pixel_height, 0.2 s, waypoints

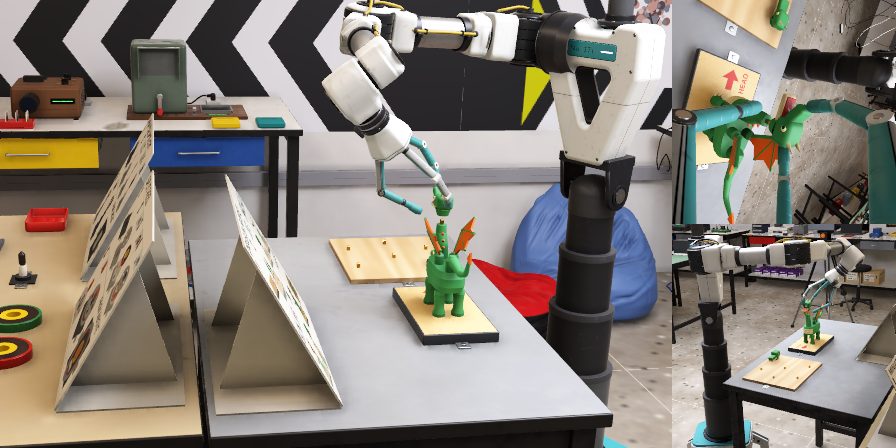R 198 489 1786, 58 75 33, 80 -60 -5, 60, tips 0 -36 199, 32 18 199, -32 18 199. Base. Camera 709, 1 29 96, 100 -3 0

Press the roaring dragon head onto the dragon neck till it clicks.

R433202211500501499485t500500500i481497496m520497496 B500500500
